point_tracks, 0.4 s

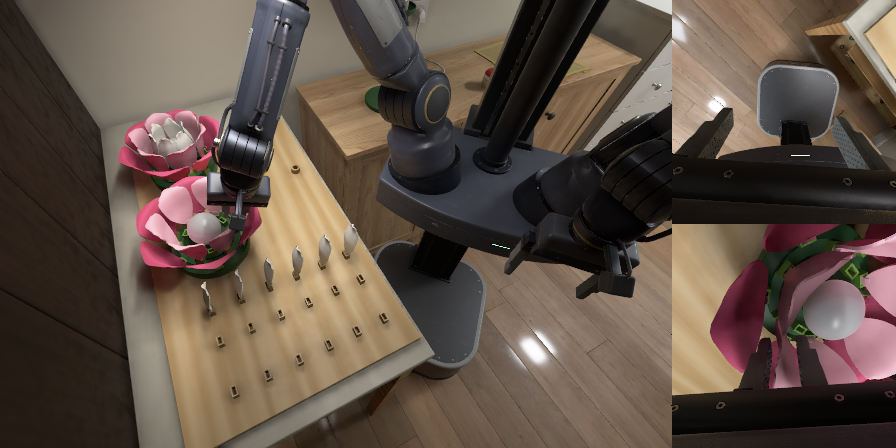R -215 -26 714, -34 38 86, -93 -2 -36, 24. L 338 87 540, -1 59 81, -92 -32 22, 100. Base. Camera 684, 2 -59 -80
0: (239.0, 183.2, 0.611)
1: (244.4, 210.9, 0.722)
2: (222.8, 210.2, 0.706)
10: (592.2, 235.1, 0.443)
11: (506.5, 264.2, 0.553)
12: (585.6, 290.6, 0.527)
base: (0.000, 0.000, 0.000)

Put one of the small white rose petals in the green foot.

0: (239.3, 180.3, 0.603)
1: (244.8, 208.8, 0.714)
2: (222.9, 208.1, 0.698)
10: (592.2, 235.1, 0.443)
11: (506.5, 264.3, 0.553)
12: (585.6, 290.6, 0.527)
